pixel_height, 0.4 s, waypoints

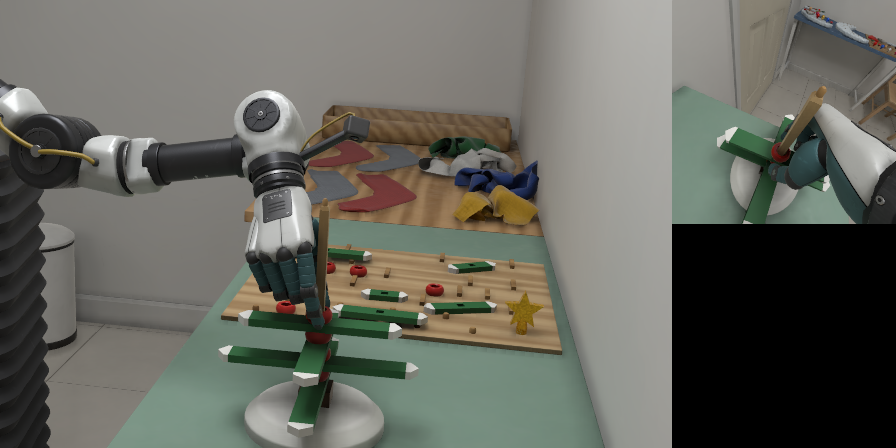R 1 370 977, 34 94 -4, -12 0 -99, 23, tips 14 20 125, 15 74 126, 6 44 71, -10 40 62, -21 39 56. Base. Camera 513, 1 27 96, 100 -5 0

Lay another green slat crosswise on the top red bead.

R317304147500500500501t500499500m500500503r500500503l501500503 B500500500
